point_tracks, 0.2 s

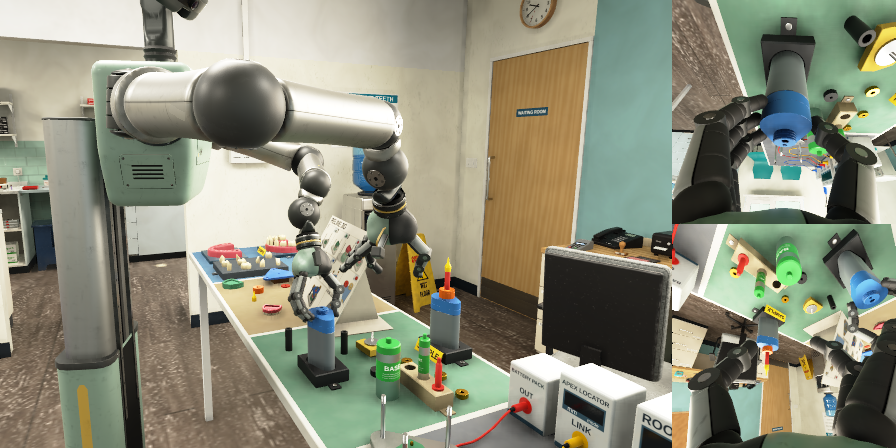R 120 88 927, 16 78 60, -94 -6 33, 61, tips 0 -41 144, 23 103 129, 0 38 147, -23 98 133. L -39 200 1066, 16 96 -21, 93 -7 37, 53, tips 0 38 145, 23 -27 146, 0 -33 146, -23 -27 147. Base. Camera 525, 0 -98 -17
0: (390.4, 219.7, 0.855)
1: (416.7, 269.5, 0.913)
2: (376.0, 265.9, 0.940)
3: (0.000, -0.041, 0.144)
4: (0.023, 0.103, 0.129)
5: (0.000, 0.038, 0.147)
6: (-0.023, 0.098, 0.133)
10: (310.1, 259.4, 1.091)
11: (332.8, 309.2, 1.080)
12: (302.5, 313.7, 1.052)
13: (0.000, 0.038, 0.145)
14: (0.023, -0.027, 0.146)
15: (0.000, -0.033, 0.146)
16: (-0.023, -0.027, 0.147)
base: (0.000, 0.000, 0.000)

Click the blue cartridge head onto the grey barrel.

0: (389.9, 211.5, 0.857)
1: (416.0, 263.0, 0.908)
2: (384.3, 259.5, 0.938)
3: (0.000, -0.032, 0.144)
5: (0.000, 0.032, 0.147)
6: (-0.023, 0.102, 0.129)
10: (309.9, 259.3, 1.091)
11: (332.8, 309.1, 1.080)
12: (302.3, 313.6, 1.052)
13: (0.000, 0.038, 0.144)
14: (0.023, -0.028, 0.146)
15: (0.000, -0.034, 0.146)
16: (-0.023, -0.028, 0.147)
